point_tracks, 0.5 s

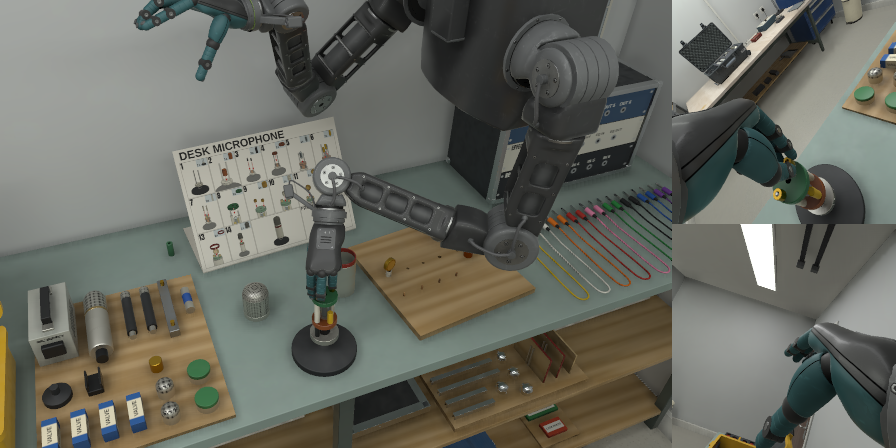R -258 -280 959, -58 80 -12, -57 -51 -64, 96, tips 15 -12 123, 21 106 124, 4 106 125, -13 107 122. L -35 129 1157, -3 78 62, 6 -62 78, 2, tips 15 -37 125, 24 -54 126, 6 -53 125, -11 -43 56. Base. Camera 1009, 2 -78 -62
0: (219.3, -8.3, 0.973)
1: (200.1, 72.7, 0.997)
2: (146.0, 22.3, 0.922)
3: (0.015, -0.012, 0.123)
4: (0.021, 0.106, 0.124)
5: (0.004, 0.106, 0.125)
6: (-0.013, 0.107, 0.122)
10: (317.3, 242.3, 1.082)
11: (317.2, 285.5, 1.166)
12: (316.2, 293.7, 1.148)
13: (0.015, -0.037, 0.125)
14: (0.024, -0.054, 0.126)
15: (0.006, -0.053, 0.125)
16: (-0.011, -0.043, 0.056)
base: (0.000, 0.000, 0.000)

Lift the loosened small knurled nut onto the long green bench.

10: (317.2, 237.8, 1.076)
11: (317.2, 282.0, 1.159)
12: (316.3, 289.3, 1.143)
13: (0.018, -0.045, 0.122)
14: (0.022, -0.046, 0.123)
15: (0.006, -0.052, 0.124)
